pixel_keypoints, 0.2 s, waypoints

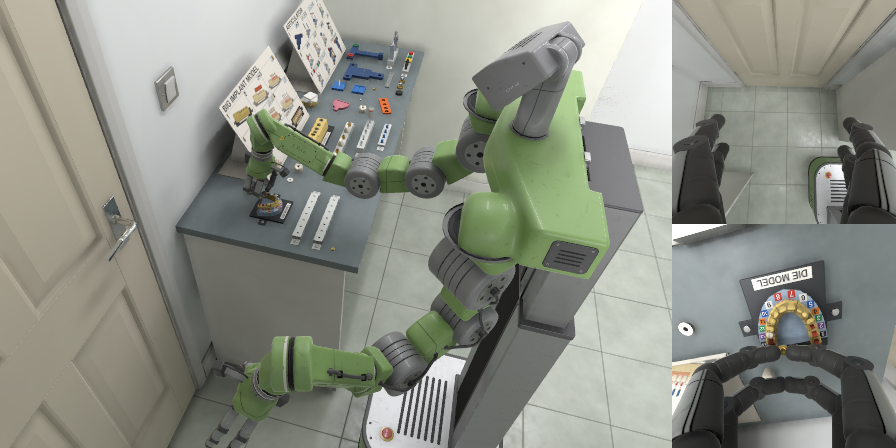R -233 -100 1530, -14 65 75, -42 64 -64, 4, tips 18 -10 131, 18 10 131, -18 6 129, -18 -6 129. L -184 341 924, -47 52 71, 26 -68 68, 126, tips 18 74 147, 18 -74 147, -18 -74 147, -18 74 147. Base. Camera 1085, 3 -70 -71

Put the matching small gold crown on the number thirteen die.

R427405504427446502424451505t500505497i500491495m500493496r500506496 L424744500 B500500500
